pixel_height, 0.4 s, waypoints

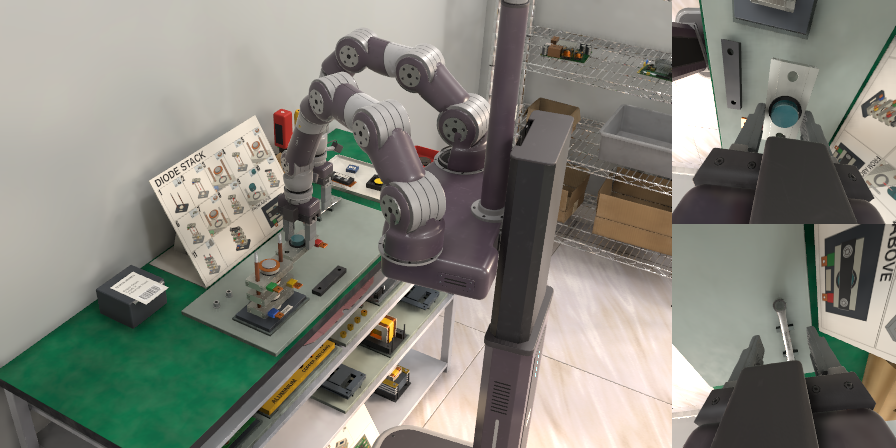R -62 1246 2003, 0 100 0, -83 0 56, 63. L -92 1223 1785, 0 100 1, -84 0 54, 51. Base. Camera 1324, 0 55 83, 100 0 0

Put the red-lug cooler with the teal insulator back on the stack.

R313200077500500500500 L290194257499500500490 B500500500
